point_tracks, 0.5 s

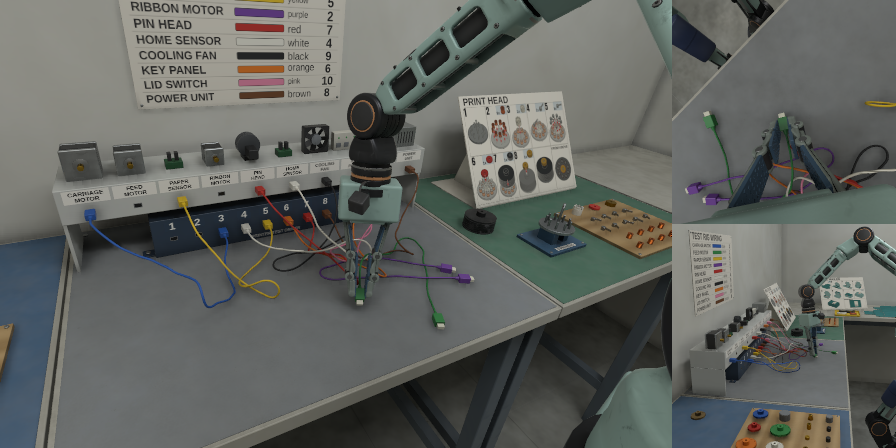R 43 103 685, -6 94 32, -100 -6 -2, 15. Base. Camera 1263, 6 -87 -49
0: (365.9, 216.5, 0.647)
1: (369.7, 283.1, 0.686)
2: (349.7, 281.9, 0.685)
base: (0.000, 0.000, 0.000)

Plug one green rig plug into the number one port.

0: (359.3, 172.8, 0.621)
1: (350.3, 245.9, 0.650)
2: (339.5, 242.2, 0.658)
